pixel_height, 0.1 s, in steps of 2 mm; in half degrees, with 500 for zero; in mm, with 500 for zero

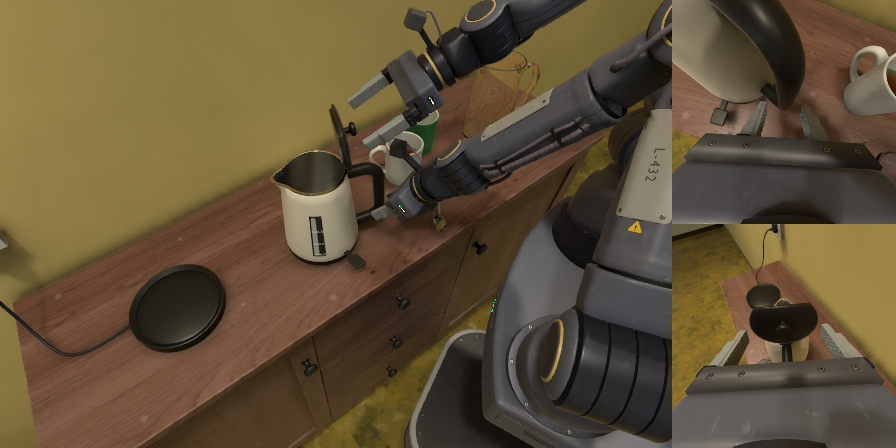R 25 403 552, -83 54 -16, -19 0 98, 105. L 70 610 546, -49 79 37, 60 0 80, 49. Camera 1498, -4 77 63, 100 5 0

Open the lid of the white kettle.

R374106559500500500504 L392211450500500500540
